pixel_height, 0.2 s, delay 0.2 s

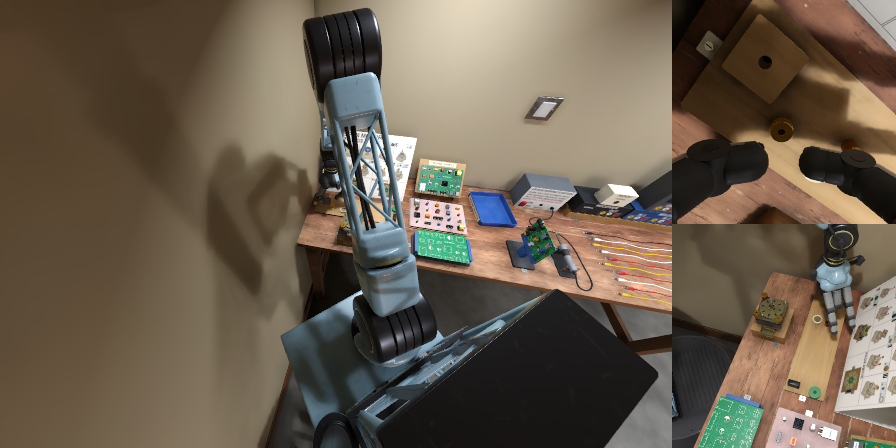R -15 774 731, 1 100 -1, 90 0 43, 19, tips 0 -23 158, 30 123 159, 0 20 160, -30 125 157. Base. Camera 835, 0 80 60, 100 0 0

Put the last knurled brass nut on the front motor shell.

R332201046501500501501t500499500i500502498m500500500r500500500 B500500500
